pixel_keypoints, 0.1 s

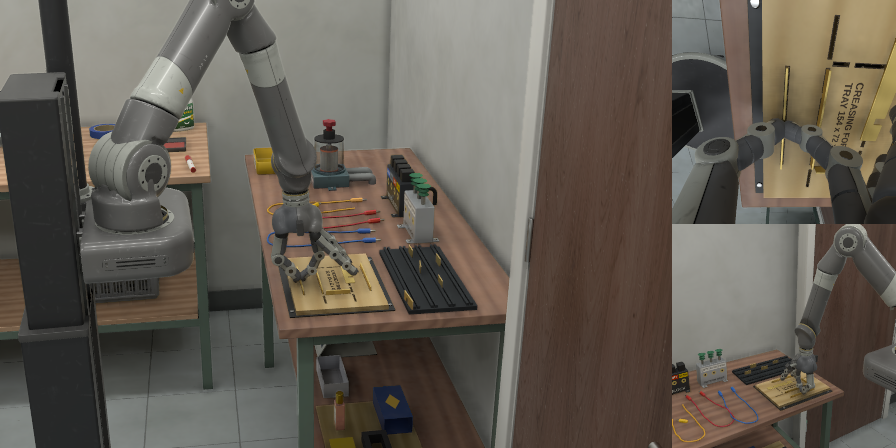R -83 113 2065, 4 92 39, 99 -9 13, 0, tips 0 -9 174, 30 115 164, 0 6 176, -30 120 162. Base. Camera 911, 1 -93 -38

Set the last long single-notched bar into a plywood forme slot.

R461499499459572499468571499t500502500i500501499m500497500r500500500 B500500500
